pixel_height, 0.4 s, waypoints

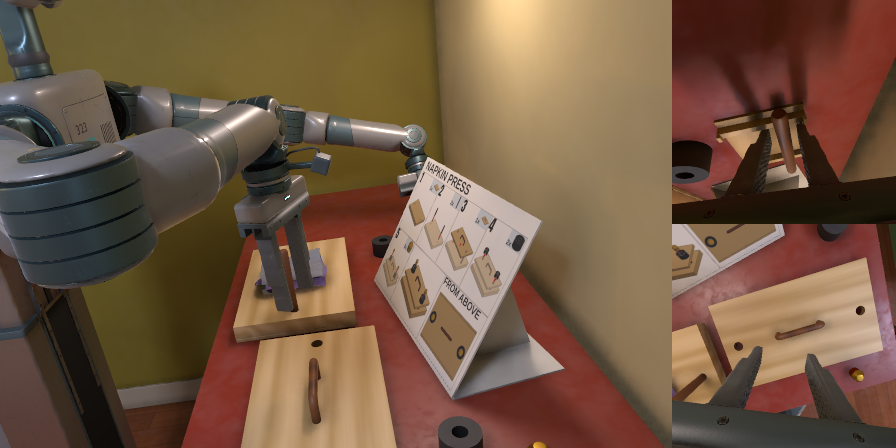R -116 377 708, 5 100 -2, -39 0 -92, 59. L 183 540 1232, 9 81 -58, 100 -9 3, 35. Base. Camera 565, -5 36 93, 99 14 0

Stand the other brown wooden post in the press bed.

R294290188 L435232024499500500471 B500500500
